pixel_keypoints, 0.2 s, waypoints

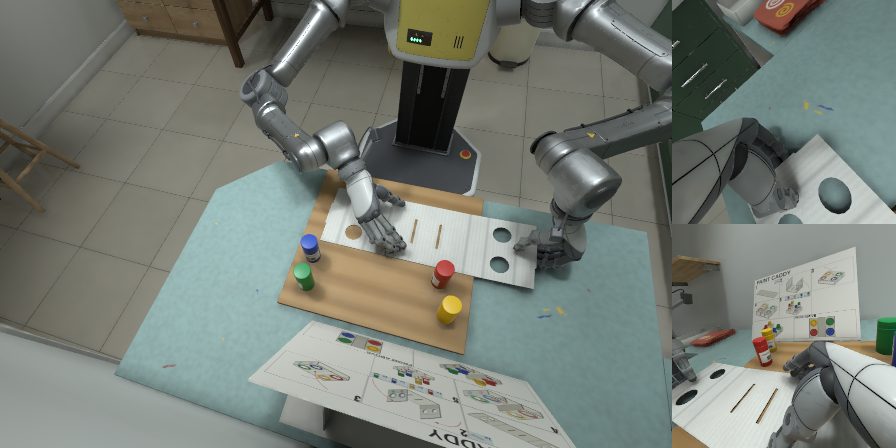R 146 -3 822, 77 47 44, -18 81 -55, 104, tips 9 -10 133, 25 112 135, 7 113 135, -10 114 131. L 411 63 774, -35 31 88, -85 -50 -17, 34, tips 14 -25 134, 25 -75 135, 6 -76 135, -11 -76 131. Base. Camera 1524, -7 -50 -86

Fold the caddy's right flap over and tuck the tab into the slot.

R524462510565468508561535511t500500500i500500500r492498501 L735510504674529505698548503t500500500i500498501m500499500 B500500500
